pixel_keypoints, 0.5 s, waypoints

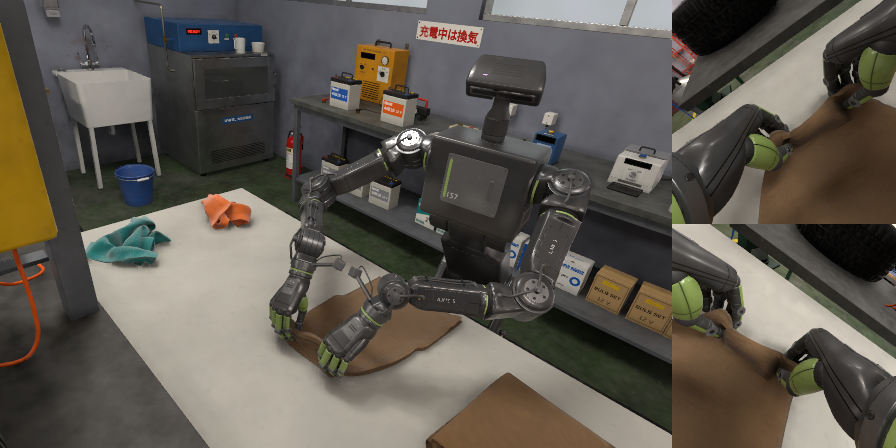R -97 267 1025, 8 93 37, -58 34 -74, 3, tips 15 44 121, 15 63 125, 3 62 124, -13 58 122, -27 59 109. L -7 313 956, -21 79 58, 78 -23 58, 4, tips 18 -44 121, 24 -64 126, 5 -62 124, -13 -57 122, -27 -58 109. Base. Camera 1549, 8 -88 -47

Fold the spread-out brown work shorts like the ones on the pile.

R466563507470629496466632501t506532481i505474489m501488496r500498500l500499500 L522614505509668495504672498t503468480i496527489m500512495r500499500l500499500 B500500500
